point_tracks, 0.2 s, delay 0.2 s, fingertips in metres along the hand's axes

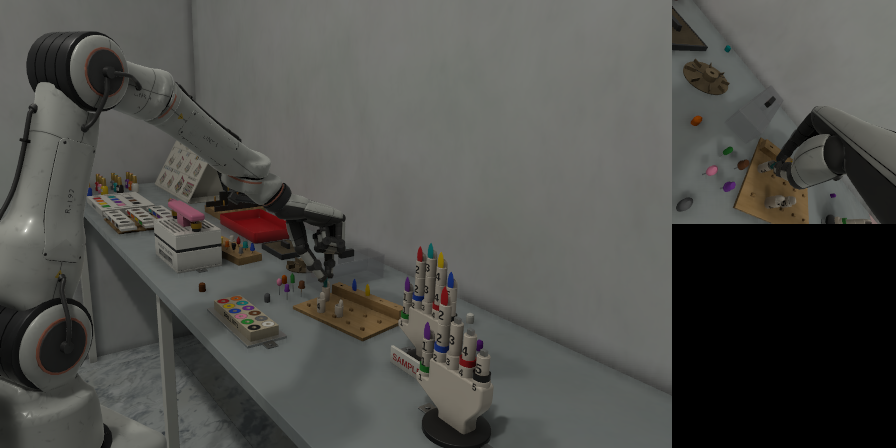R -25 104 1271, 24 96 15, 77 -28 57, 0, tips 21 57 176, 23 77 178, 9 64 89, -14 61 79, -31 60 72. Base. Camera 508, 2 -97 -26
0: (310.3, 217.8, 1.253)
1: (320.0, 271.9, 1.265)
2: (327.2, 268.9, 1.277)
3 thumb: (0.021, 0.057, 0.176)
4 index: (0.023, 0.077, 0.178)
5 middle: (0.009, 0.064, 0.089)
6 ring: (-0.014, 0.061, 0.079)
7 little: (-0.031, 0.060, 0.072)
base: (0.000, 0.000, 0.000)

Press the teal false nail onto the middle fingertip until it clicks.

0: (310.5, 218.6, 1.252)
1: (320.0, 272.8, 1.265)
2: (327.3, 269.8, 1.276)
3 thumb: (0.022, 0.064, 0.175)
4 index: (0.024, 0.068, 0.175)
6 ring: (-0.015, 0.061, 0.079)
